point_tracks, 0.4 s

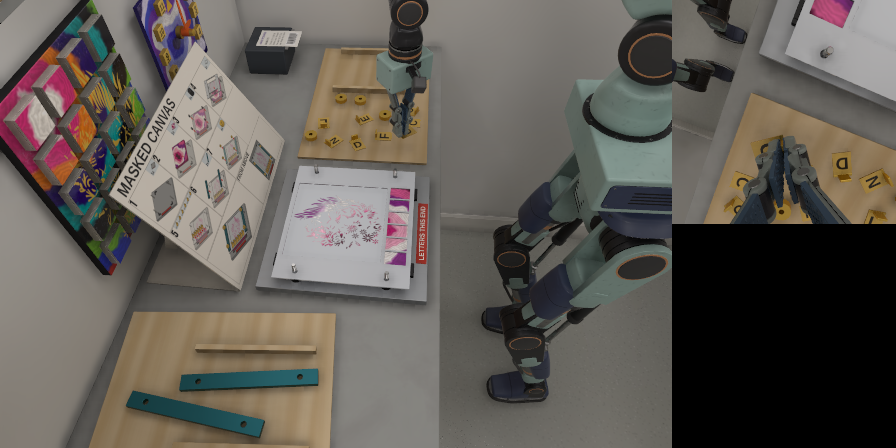R 143 -215 1075, 6 61 79, -87 42 -26, 3. Base. Camera 799, -6 -62 -78
0: (402.3, 79.7, 0.980)
1: (403.9, 123.6, 1.078)
2: (395.3, 127.5, 1.072)
base: (0.000, 0.000, 0.000)

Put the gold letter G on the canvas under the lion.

0: (400.3, 100.7, 0.912)
1: (401.1, 146.0, 1.009)
2: (392.2, 148.5, 1.006)
